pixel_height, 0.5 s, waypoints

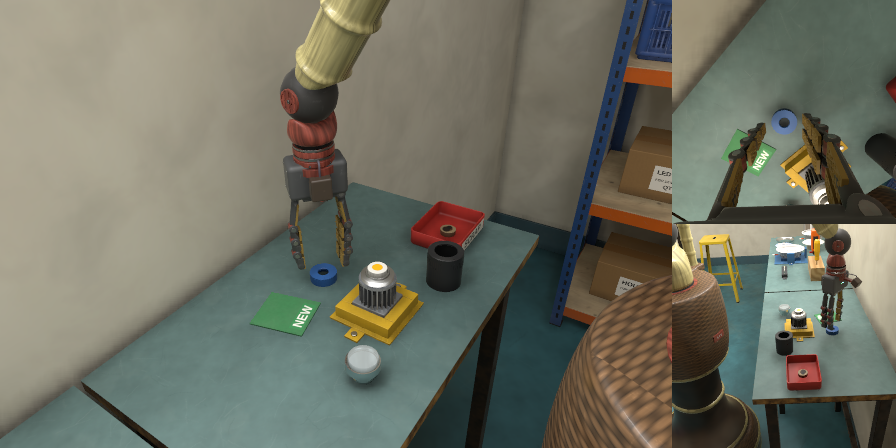R -46 512 716, 1 100 0, 97 0 24, 60. Camera 567, -2 54 84, 100 4 0

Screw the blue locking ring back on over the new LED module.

R323266025500500500500
